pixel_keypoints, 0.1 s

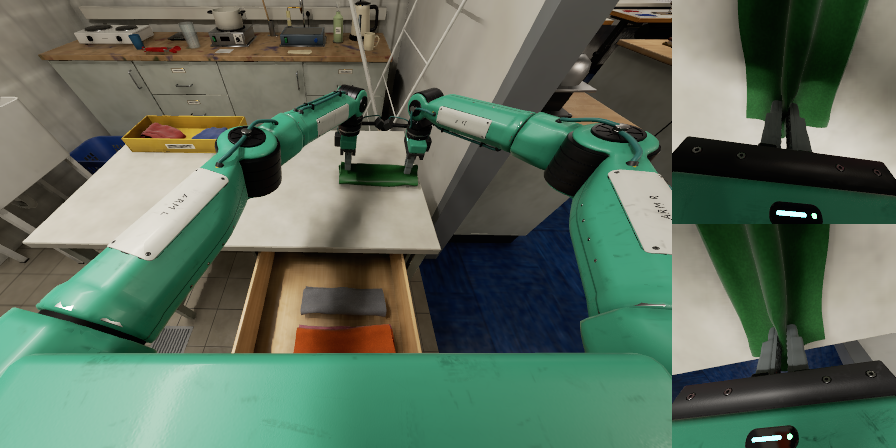R 243 -188 763, 0 64 77, 10 -76 64, 8. L 42 -203 775, 0 65 76, -10 76 -64, 7. Base. Head 0 52. Camera 1384, 0 -62 -79

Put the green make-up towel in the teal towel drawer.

R581361475571414483570410475 L512356476511410483510405475 B500500500 E500500
